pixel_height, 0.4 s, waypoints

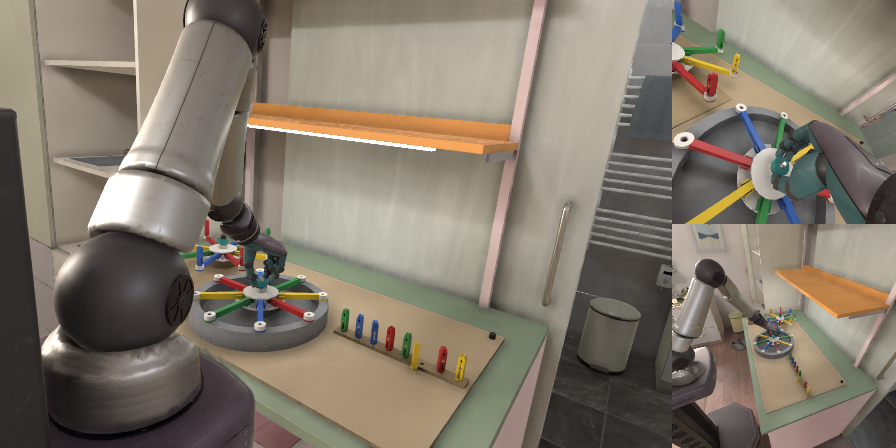R -138 386 912, -3 100 9, 70 -5 72, 21, tips 15 28 124, 23 63 125, 6 64 124, -10 40 65, -21 39 59. Base. Camera 483, 2 26 97, 100 -8 0

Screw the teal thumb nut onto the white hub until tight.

R260279095496612509482t505537484i498483494m499482493r500500496l501500496
